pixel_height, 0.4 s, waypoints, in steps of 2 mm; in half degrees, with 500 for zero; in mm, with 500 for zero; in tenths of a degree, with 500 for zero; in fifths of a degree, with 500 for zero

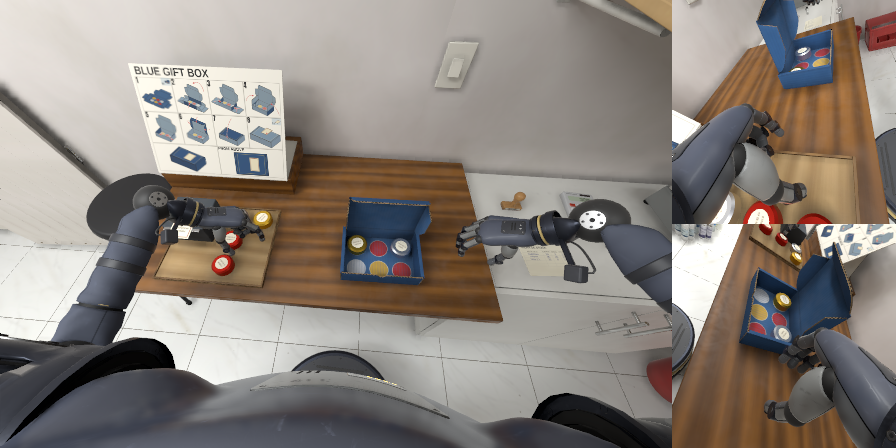R 338 549 264, 0 100 0, -91 0 41, 52, tips 15 13 125, 21 80 126, 4 81 126, -13 81 122, -28 83 109. L -236 591 317, 21 96 -20, -89 11 -43, 46, tips 15 -5 125, 15 -89 125, 6 -43 74, -10 -40 66, -21 -40 59. Base. Head 7 57. Camera 1545, 0 84 54, 100 0 0

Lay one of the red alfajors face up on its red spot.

R477255498500500500501t500500500i500501500m500500500r500500500 L215254466499500500501t500500500i500500500m500500500r500500500l499500500 B500500500 E500500
